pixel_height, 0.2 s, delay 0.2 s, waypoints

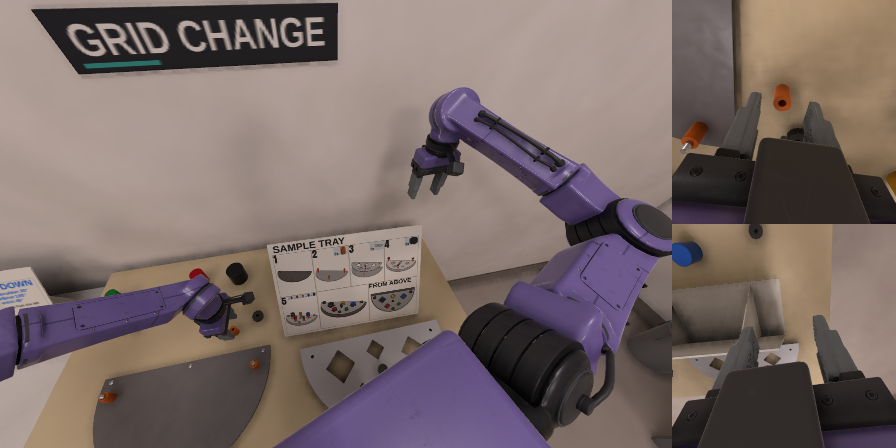R 240 404 477, 0 100 0, 97 0 25, 58. L -305 679 207, -2 100 1, -17 -1 99, 46. Base. Camera 734, 0 75 66, 100 0 0

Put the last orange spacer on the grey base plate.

R422190330500498501500 L233329023500500500500 B500500500
